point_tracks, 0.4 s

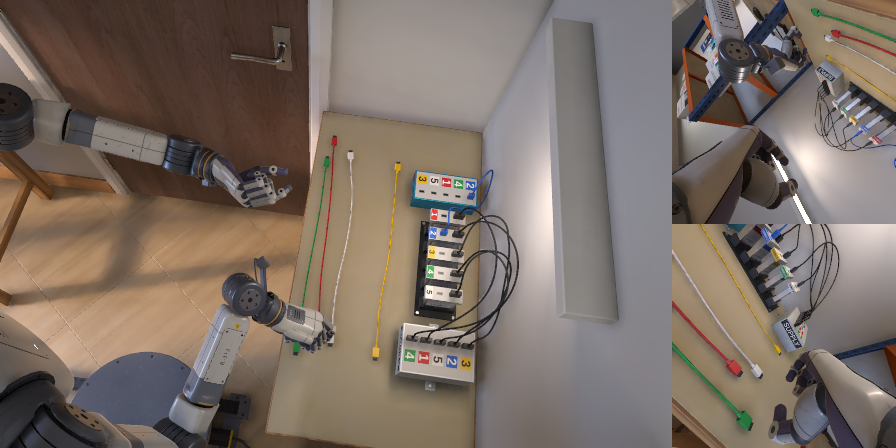R -58 259 1122, 8 71 70, 100 -4 -8, 21, tips 16 23 107, 16 74 108, 6 43 74, -10 40 66, -22 39 60. L -108 -89 1043, 97 -23 2, -22 -90 38, 11, tips 15 -29 124, 15 -65 126, 6 -43 74, -10 -40 66, -22 -39 59. Base. Camera 2000, 4 -40 -91
0: (301.9, 308.4, 1.038)
1: (299.6, 340.9, 1.124)
2: (317.9, 340.6, 1.121)
3: (0.016, 0.023, 0.107)
4: (0.016, 0.074, 0.108)
5: (0.006, 0.043, 0.074)
6: (-0.010, 0.040, 0.066)
7: (-0.022, 0.039, 0.060)
10: (224.8, 192.8, 1.040)
11: (281.0, 173.1, 1.048)
12: (283.7, 186.2, 1.037)
13: (0.015, -0.029, 0.124)
14: (0.015, -0.065, 0.126)
15: (0.006, -0.043, 0.074)
16: (-0.010, -0.040, 0.066)
17: (-0.022, -0.039, 0.059)
base: (0.000, 0.000, 0.000)

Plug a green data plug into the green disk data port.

0: (296.7, 312.6, 1.067)
1: (286.7, 343.0, 1.150)
2: (302.5, 345.3, 1.150)
3: (0.017, 0.025, 0.105)
4: (0.017, 0.067, 0.106)
7: (-0.021, 0.039, 0.059)
10: (224.9, 193.0, 1.040)
11: (281.1, 173.3, 1.048)
12: (283.7, 186.3, 1.037)
13: (0.015, -0.028, 0.125)
14: (0.015, -0.066, 0.125)
